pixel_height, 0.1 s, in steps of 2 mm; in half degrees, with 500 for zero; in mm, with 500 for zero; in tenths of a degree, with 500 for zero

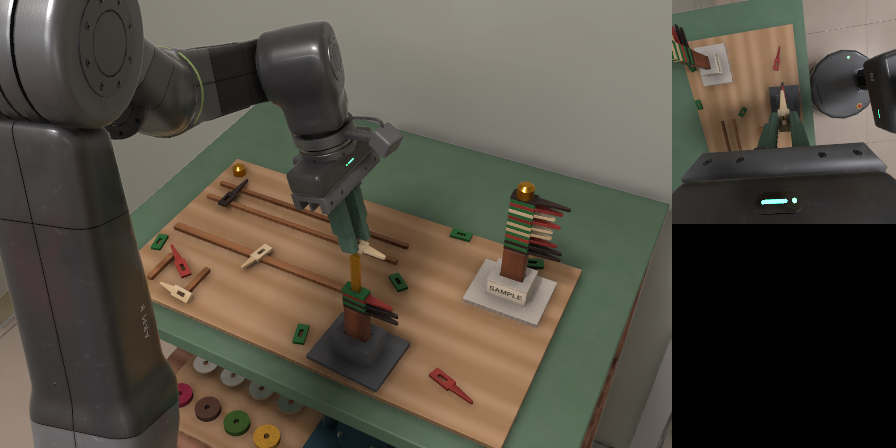R -5 610 670, 20 97 -13, -54 0 -84, 16. Base. Camera 1655, -3 66 75, 100 4 0

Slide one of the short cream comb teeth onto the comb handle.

R354236521500500500484
